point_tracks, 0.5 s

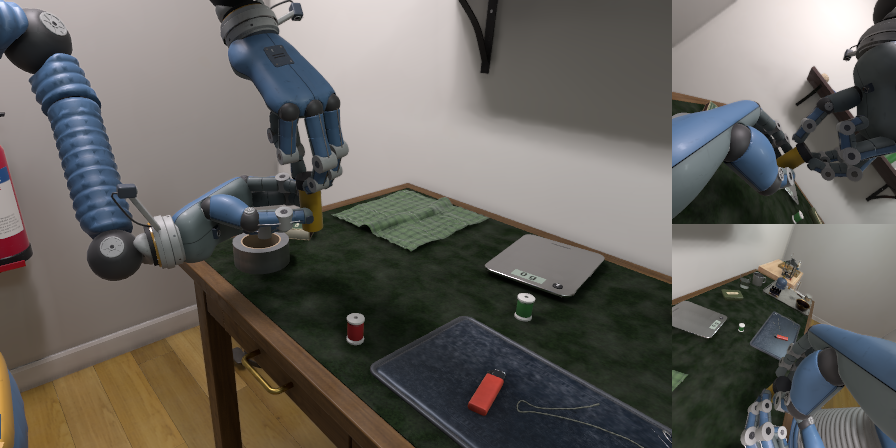R -46 -86 812, 4 86 50, 60 38 -70, 32, tips 26 46 197, 42 104 199, 10 104 199, -18 69 90. L -56 -29 845, 98 5 -17, -18 50 -85, 30, tips 26 -46 198, 42 -102 200, 10 -101 199, -18 -68 90. Camera 482, 0 -92 -40
0: (301.8, 98.9, 0.752)
1: (298.4, 166.0, 0.830)
2: (316.0, 175.7, 0.794)
3: (0.026, 0.046, 0.197)
4: (0.042, 0.104, 0.199)
5: (0.010, 0.104, 0.199)
6: (-0.018, 0.069, 0.090)
10: (236.4, 203.0, 0.866)
11: (299.1, 213.2, 0.824)
12: (305.8, 199.7, 0.866)
13: (0.026, -0.046, 0.198)
14: (0.042, -0.102, 0.200)
15: (0.010, -0.101, 0.199)
16: (-0.018, -0.068, 0.090)

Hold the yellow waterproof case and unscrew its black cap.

0: (299.4, 97.7, 0.750)
1: (294.0, 171.6, 0.806)
2: (315.8, 168.1, 0.815)
3: (0.028, 0.075, 0.188)
4: (0.040, 0.089, 0.195)
5: (0.010, 0.090, 0.193)
6: (-0.018, 0.069, 0.089)
10: (236.8, 203.0, 0.865)
11: (300.6, 211.2, 0.829)
12: (305.3, 201.8, 0.858)
13: (0.029, -0.077, 0.188)
14: (0.040, -0.086, 0.195)
15: (0.010, -0.088, 0.193)
16: (-0.018, -0.067, 0.091)
